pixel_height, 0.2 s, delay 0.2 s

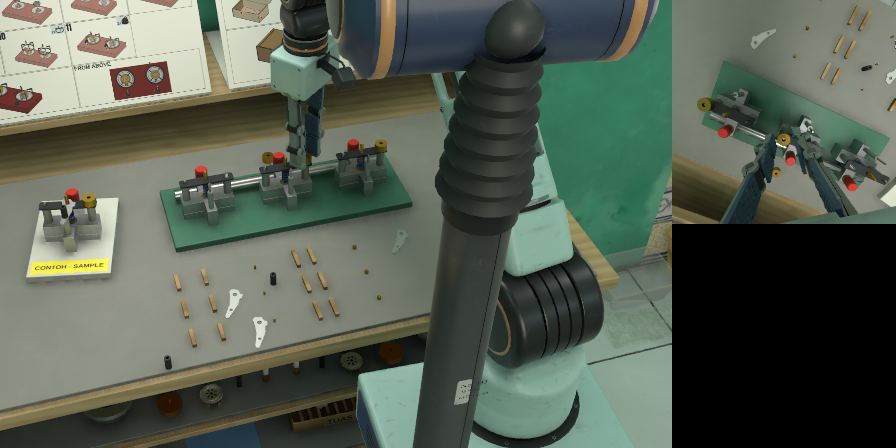R -26 872 1154, 0 100 -1, -53 0 -85, 28. Camera 979, 2 66 75, 100 -2 0

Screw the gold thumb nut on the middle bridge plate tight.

R304149105500393501497
